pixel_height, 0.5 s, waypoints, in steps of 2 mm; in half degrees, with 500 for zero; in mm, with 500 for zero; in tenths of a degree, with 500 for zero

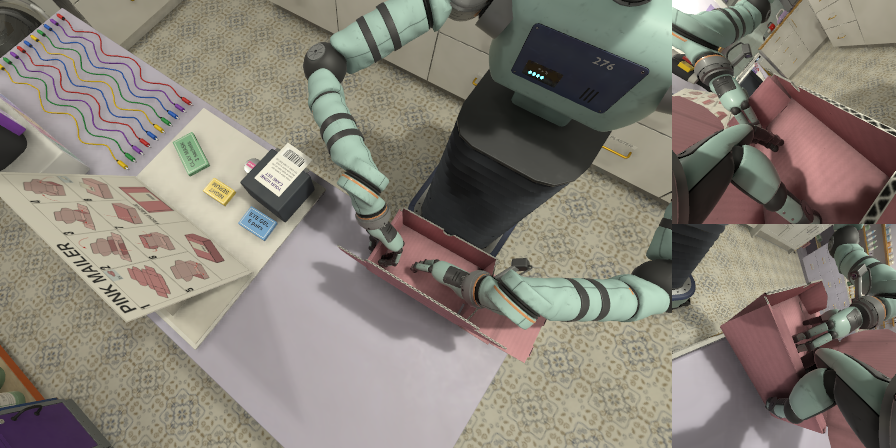R 30 715 174, -32 91 -25, 82 13 -55, 11, tips 14 27 104, 17 51 104, 4 51 104. L 156 728 123, -3 100 1, 85 3 -52, 81, tips 13 10 103, 18 -89 104, 3 -90 105. Base. Camera 1591, -8 94 33, 100 9 0

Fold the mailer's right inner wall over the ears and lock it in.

R377254438490500484489t504536479i499479491m501489496 L437278428499501497490t501494501i500500500m502503501 B500500500
